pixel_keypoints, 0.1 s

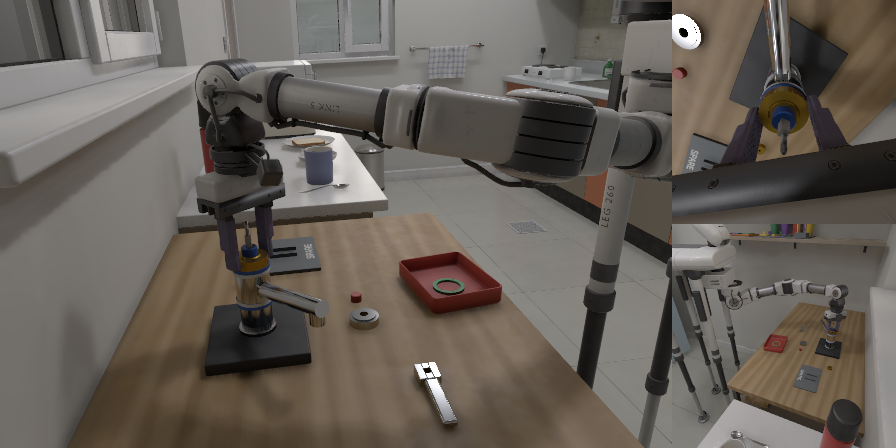R -119 42 697, 5 93 35, -66 29 -69, 48. Base. Camera 413, -5 -93 -35

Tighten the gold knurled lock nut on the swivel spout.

R404418500430534493397554507 B500500500
